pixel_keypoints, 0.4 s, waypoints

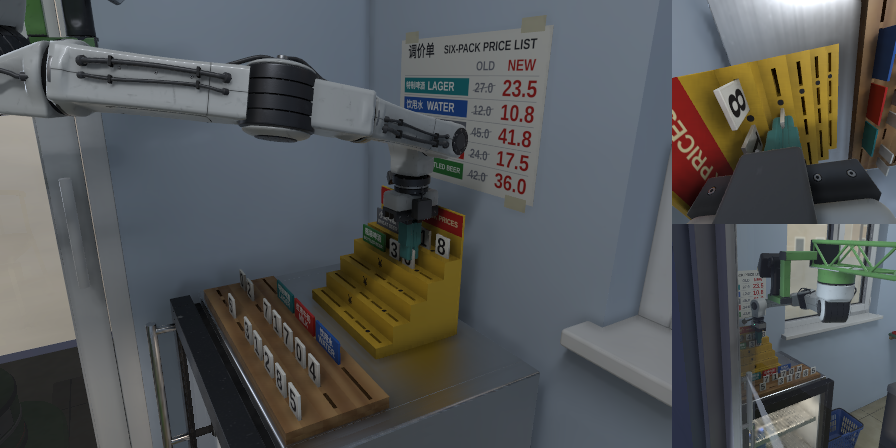R 143 54 942, 1 95 30, -89 14 -42, 4. Base. Camera 492, -1 -95 -30

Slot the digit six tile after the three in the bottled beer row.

R573451499579537503563542496 B500500500
